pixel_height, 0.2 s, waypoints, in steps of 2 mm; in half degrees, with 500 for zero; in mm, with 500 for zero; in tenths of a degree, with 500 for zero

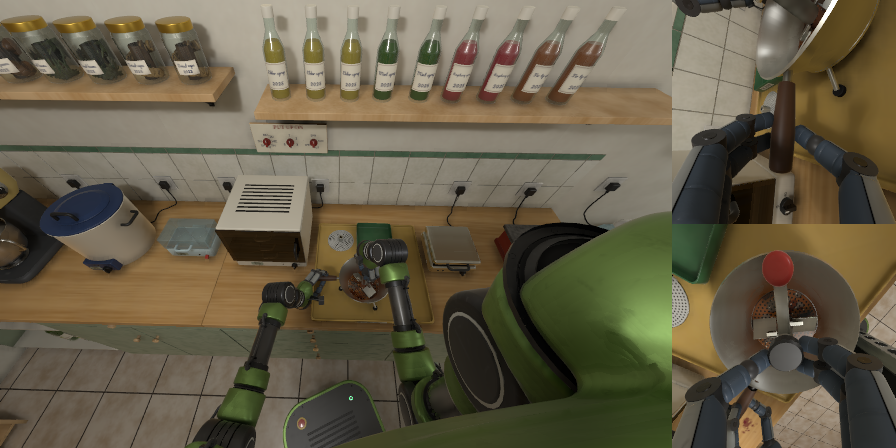R 104 786 409, 0 100 0, 56 0 -83, 23, tips 0 -20 144, 12 22 146, -12 17 145. L -49 841 410, 52 43 73, -2 87 -50, 16, tips 0 17 144, 12 -17 146, -12 -15 146. Base. Camera 1824, 0 78 62, 100 0 0

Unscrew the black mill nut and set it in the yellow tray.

R364271520501393500484t500530484i500472487m500481492 L322277491500499499484t500485494i500515495m500510496 B500500500
